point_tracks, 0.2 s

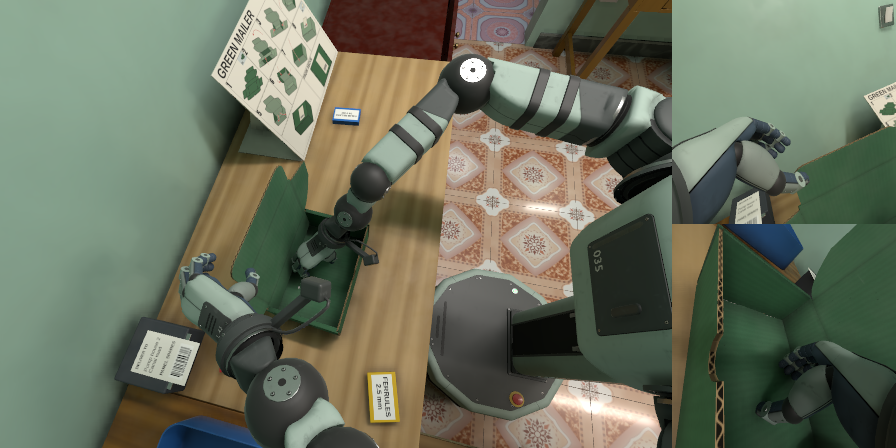R -41 97 721, 6 40 91, -91 40 -11, 51, tips 12 6 104, 17 70 105, 3 69 105, -11 71 103. L -140 59 416, -7 -29 95, 93 31 17, 40, tips 13 -13 104, 18 -66 105, 4 -66 105, -11 -66 102. Base. Camera 1510, -7 -40 -92
0: (310.1, 248.3, 0.612)
1: (331.4, 259.3, 0.725)
2: (303.0, 272.1, 0.717)
3: (0.012, 0.006, 0.104)
4: (0.017, 0.070, 0.105)
5: (0.003, 0.069, 0.105)
6: (-0.011, 0.071, 0.103)
10: (197.6, 321.3, 0.302)
11: (250.9, 274.0, 0.421)
12: (205.7, 260.8, 0.411)
13: (0.013, -0.013, 0.104)
14: (0.018, -0.066, 0.105)
15: (0.004, -0.066, 0.105)
16: (-0.011, -0.066, 0.102)
base: (0.000, 0.000, 0.000)

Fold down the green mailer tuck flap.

0: (311.4, 249.5, 0.622)
1: (331.8, 260.3, 0.735)
2: (305.0, 272.5, 0.728)
3: (0.013, 0.010, 0.105)
5: (0.003, 0.070, 0.105)
6: (-0.011, 0.072, 0.103)
10: (198.6, 305.5, 0.319)
11: (245.5, 263.7, 0.439)
12: (201.6, 250.6, 0.426)
13: (0.013, -0.013, 0.105)
15: (0.004, -0.065, 0.105)
16: (-0.011, -0.067, 0.102)
